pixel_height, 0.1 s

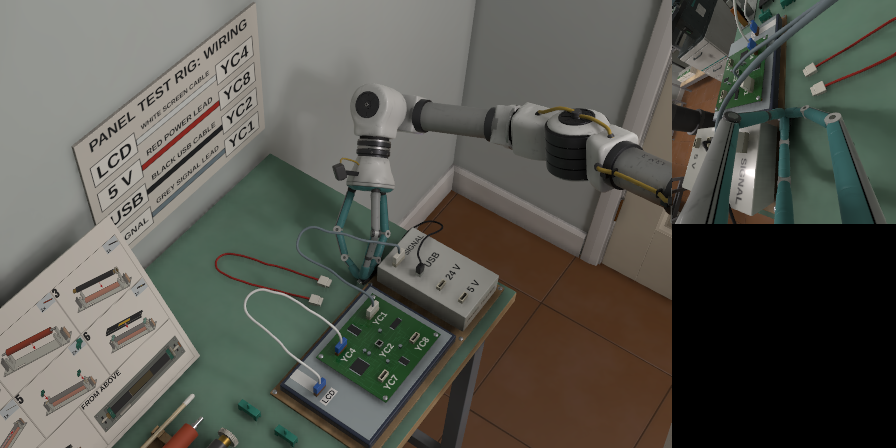R 51 1411 1038, -9 64 -76, -27 72 64, 0, tips 0 -4 199, 5 4 200, -5 4 200. Base. Camera 1437, 0 78 63, 100 0 0

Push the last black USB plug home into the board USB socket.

R361272023t500504498i494496497m506496497
